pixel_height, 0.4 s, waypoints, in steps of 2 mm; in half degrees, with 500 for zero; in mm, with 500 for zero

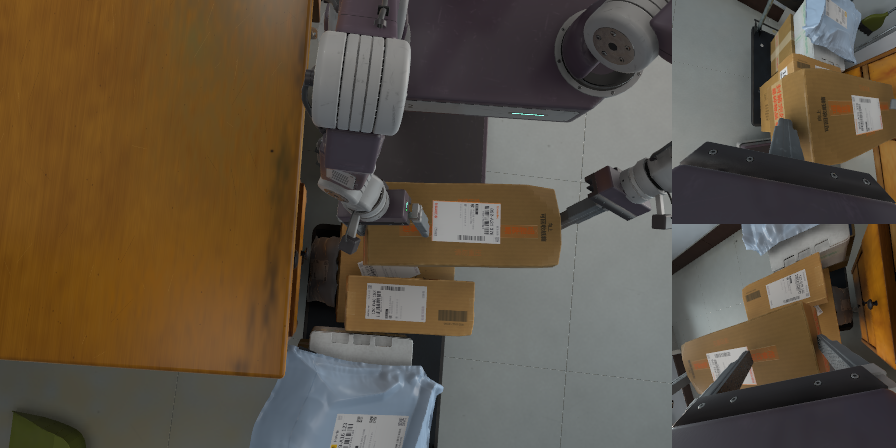R 112 988 77, 35 91 -22, -93 36 4, 110. L 445 1033 95, -53 78 -34, -84 -43 32, 0. Camera 1704, 1 100 9, 100 -1 0

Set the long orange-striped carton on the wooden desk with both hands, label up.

R398229380499500497500 L568220358499502502501
